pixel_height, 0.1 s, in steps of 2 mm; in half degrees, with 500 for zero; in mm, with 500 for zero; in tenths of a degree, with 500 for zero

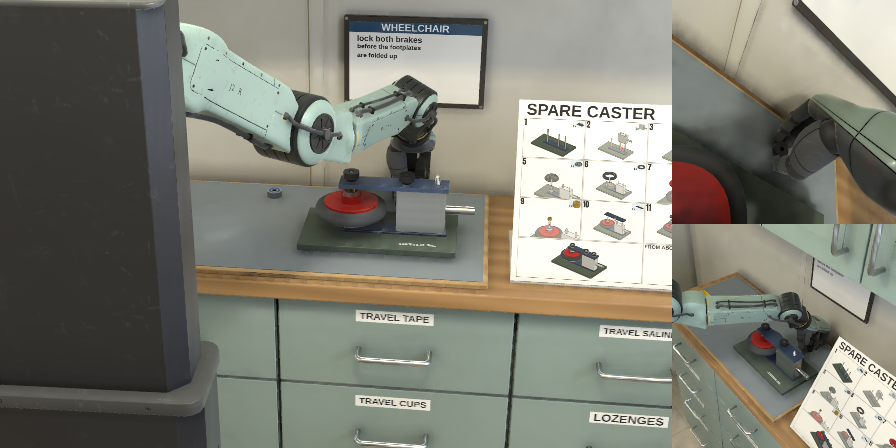R 119 856 1887, 0 100 0, 13 0 99, 23, tips 19 34 149, 31 75 151, 8 77 150, -14 52 68. Base. Camera 1788, 0 43 90, 100 0 0

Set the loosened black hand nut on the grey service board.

R401196466500500500514t500494500i499510499m500507500r500497507 B500500500
